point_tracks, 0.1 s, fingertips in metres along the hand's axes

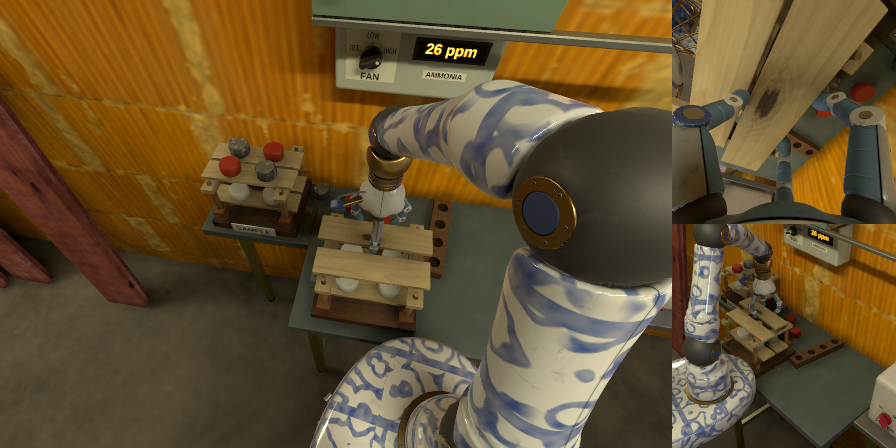R 86 8 676, 0 58 82, 17 -80 57, 75, tips 0 -50 147, 37 22 146, -37 22 146. Base. Head 18 55. Camera 1556, 0 -57 -82
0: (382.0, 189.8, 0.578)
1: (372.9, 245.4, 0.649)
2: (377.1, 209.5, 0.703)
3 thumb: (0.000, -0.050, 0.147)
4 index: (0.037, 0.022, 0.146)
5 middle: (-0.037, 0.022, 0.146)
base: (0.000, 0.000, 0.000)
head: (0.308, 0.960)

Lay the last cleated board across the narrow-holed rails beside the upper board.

0: (382.1, 188.2, 0.585)
1: (373.6, 240.3, 0.660)
2: (376.9, 210.7, 0.706)
3 thumb: (0.000, -0.042, 0.146)
4 index: (0.037, 0.017, 0.145)
5 middle: (-0.038, 0.018, 0.146)
